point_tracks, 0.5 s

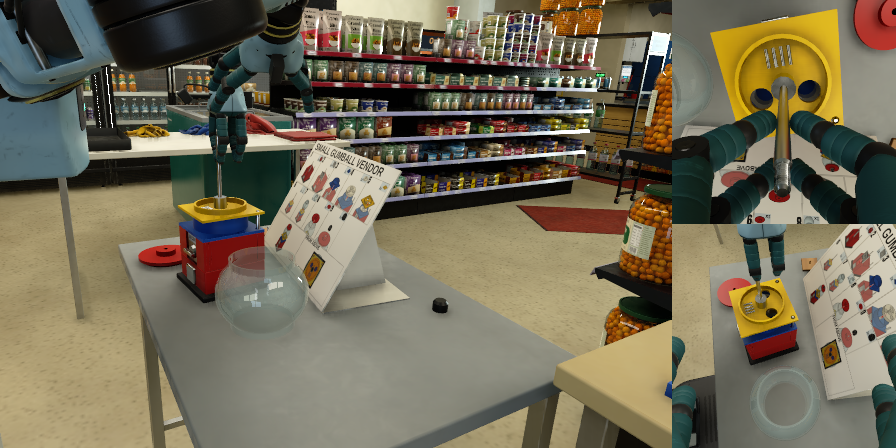R -110 -192 731, -25 41 88, 95 -6 30, 112, tips 19 -70 129, 19 69 130, -19 69 130, -19 -70 129. L -213 -136 967, -4 96 29, -45 -28 85, 8, tips 19 11 131, 19 -12 131, -19 -6 131, -19 8 131. Base. Camera 432, 3 -95 -30
0: (272.8, 34.6, 0.626)
1: (216.7, 94.0, 0.712)
2: (304.5, 95.7, 0.751)
3: (0.019, -0.070, 0.129)
4: (0.019, 0.069, 0.130)
5: (-0.019, 0.069, 0.130)
6: (-0.019, -0.070, 0.129)
10: (225.5, 91.6, 0.932)
11: (225.5, 153.2, 0.979)
12: (229.1, 155.4, 0.955)
13: (0.019, 0.011, 0.131)
14: (0.019, -0.012, 0.131)
15: (-0.019, -0.006, 0.131)
16: (-0.019, 0.008, 0.131)
base: (0.000, 0.000, 0.000)

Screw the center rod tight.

0: (272.7, 34.5, 0.626)
1: (216.7, 94.0, 0.712)
2: (304.5, 95.7, 0.751)
10: (226.0, 91.9, 0.923)
11: (229.0, 154.4, 0.968)
12: (226.6, 156.0, 0.949)
13: (0.019, -0.018, 0.113)
14: (0.019, 0.029, 0.101)
15: (-0.019, 0.033, 0.099)
16: (-0.019, -0.031, 0.100)
